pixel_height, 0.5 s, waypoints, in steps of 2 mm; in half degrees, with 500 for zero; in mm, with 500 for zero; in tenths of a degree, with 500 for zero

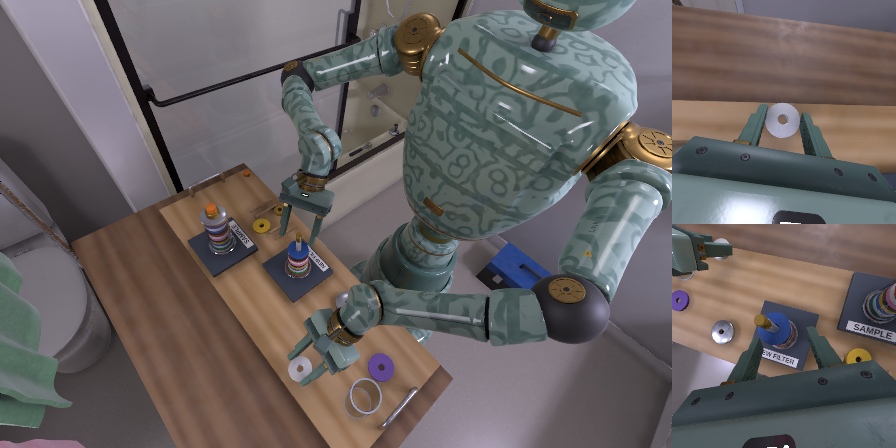R -23 623 422, -18 84 -51, -94 1 34, 62. L 3 695 151, -57 74 -37, -52 2 85, 45. Base. Camera 1597, 9 80 59, 99 -11 0

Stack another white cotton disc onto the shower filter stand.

R257213480488528507500 L302300499500519499492 B500500500
